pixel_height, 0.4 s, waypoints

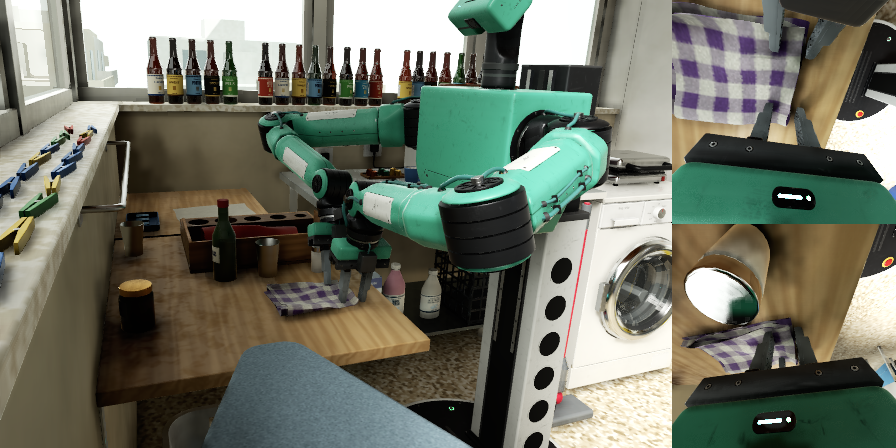R 15 432 1051, 7 91 -41, 94 8 34, 30. L 48 435 971, -11 99 11, 94 7 35, 32. Camera 450, 1 28 96, 100 -3 0

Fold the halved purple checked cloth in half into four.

R334279015501500499491 L350295013500500499491
